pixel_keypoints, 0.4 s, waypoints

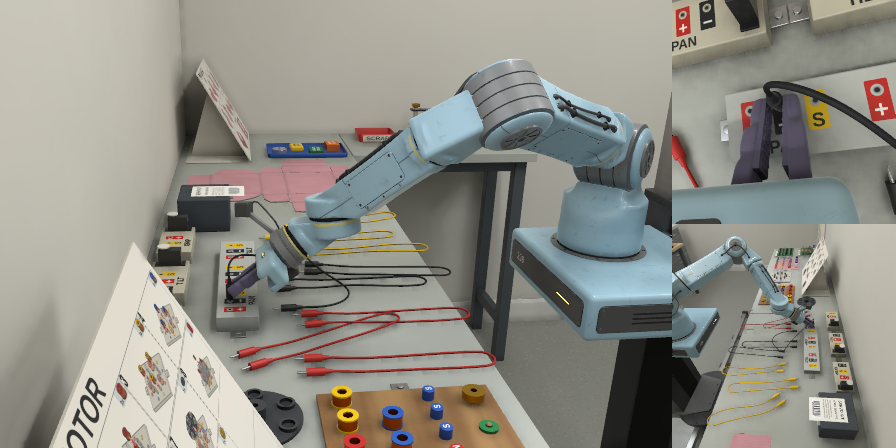R -160 98 1101, -81 59 9, -13 -32 94, 10. Base. Camera 511, 2 -94 -33

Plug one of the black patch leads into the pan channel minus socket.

R460535503401605508401596499 B500500500
